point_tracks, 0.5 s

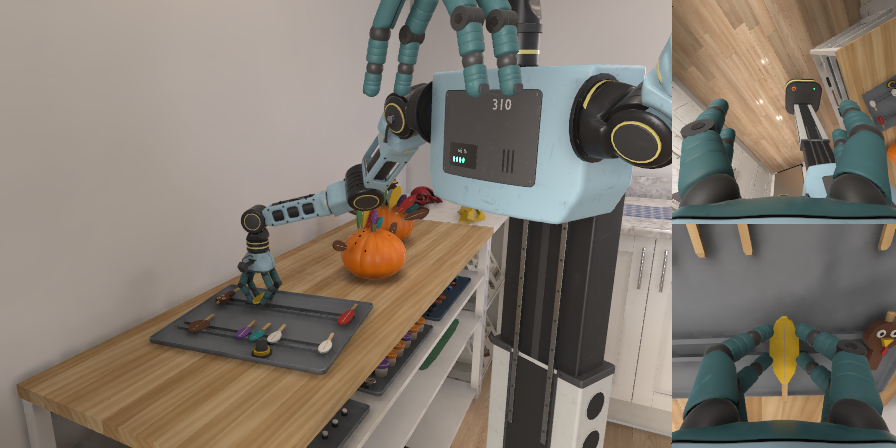R -207 200 1409, 1 97 25, -93 -8 36, 20, tips 19 -18 130, 19 19 130, -19 21 131, -19 -20 131. L 84 -123 441, 1 97 25, -53 -21 82, 112, tips 19 66 131, 19 -66 131, -19 -66 131, -19 66 131. Base. Camera 587, -1 -97 -25
0: (257.3, 254.3, 1.379)
1: (265.9, 297.0, 1.402)
2: (253.1, 295.0, 1.416)
3: (0.019, -0.018, 0.130)
4: (0.019, 0.019, 0.130)
5: (-0.019, 0.021, 0.131)
6: (-0.019, -0.020, 0.131)
10: (438.7, -76.1, 0.411)
11: (386.6, 81.2, 0.496)
12: (493.3, 77.7, 0.387)
13: (0.019, 0.066, 0.131)
14: (0.019, -0.066, 0.131)
15: (-0.019, -0.066, 0.131)
16: (-0.019, 0.066, 0.131)
base: (0.000, 0.000, 0.000)

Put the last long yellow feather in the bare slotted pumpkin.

0: (259.1, 248.8, 1.380)
1: (264.2, 291.5, 1.404)
2: (256.2, 290.1, 1.414)
3: (0.019, 0.000, 0.122)
4: (0.019, -0.010, 0.116)
5: (-0.019, -0.011, 0.115)
6: (-0.019, 0.011, 0.115)
